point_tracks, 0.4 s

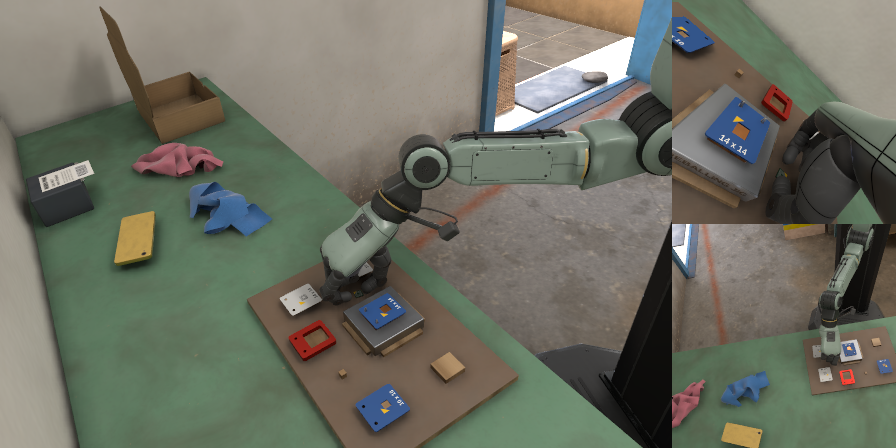R 33 122 880, 1 72 69, -90 31 -31, 9, tips 22 36 129, 24 75 131, 8 52 83, -13 49 74. Camera 657, -11 -77 -62
0: (354.9, 245.8, 0.797)
1: (361.3, 291.1, 0.885)
2: (346.4, 297.0, 0.876)
3: (0.022, 0.036, 0.129)
4: (0.024, 0.075, 0.131)
5: (0.008, 0.052, 0.083)
6: (-0.013, 0.049, 0.074)

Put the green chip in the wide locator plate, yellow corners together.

0: (352.9, 242.6, 0.800)
1: (360.9, 289.8, 0.885)
2: (345.7, 295.8, 0.876)
4: (0.023, 0.075, 0.131)
5: (0.008, 0.052, 0.089)
6: (-0.013, 0.048, 0.079)
